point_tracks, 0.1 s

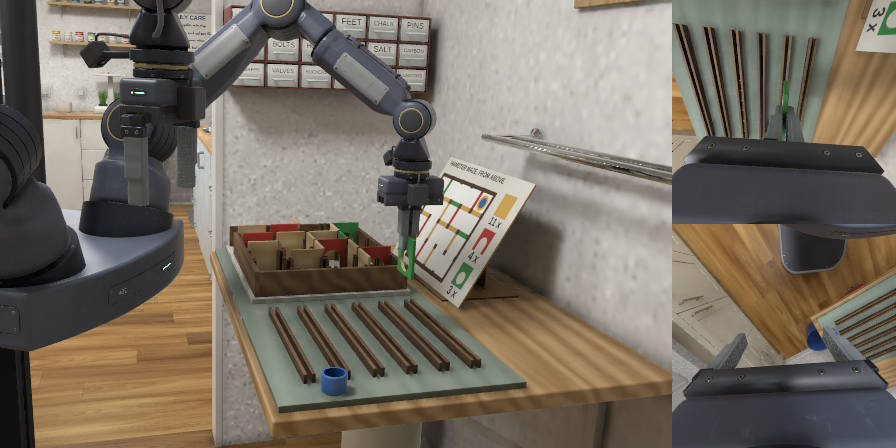R -198 -45 783, -4 97 23, 22 -21 95, 110. L 130 34 1242, -4 97 22, 96 -2 27, 5. Base. Camera 1265, 4 -97 -22
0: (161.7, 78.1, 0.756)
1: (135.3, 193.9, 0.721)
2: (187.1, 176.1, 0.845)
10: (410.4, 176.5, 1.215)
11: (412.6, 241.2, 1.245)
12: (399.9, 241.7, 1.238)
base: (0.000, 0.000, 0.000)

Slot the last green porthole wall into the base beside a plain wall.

0: (161.6, 78.0, 0.756)
1: (135.3, 193.8, 0.721)
2: (187.1, 176.1, 0.845)
10: (389.9, 171.9, 1.257)
11: (391.1, 234.6, 1.287)
12: (381.1, 234.9, 1.282)
